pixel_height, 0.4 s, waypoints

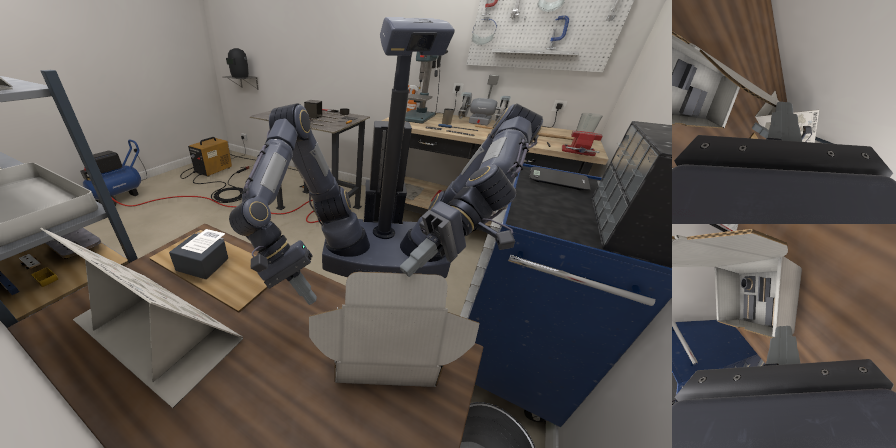R -52 504 485, 56 78 -27, -82 55 -15, 0. L 136 355 416, -73 48 -48, -41 -88 -26, 0. Base. Camera 640, 1 53 85, 100 -1 0

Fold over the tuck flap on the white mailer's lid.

R309297137 L404273254502500498501 B500500500
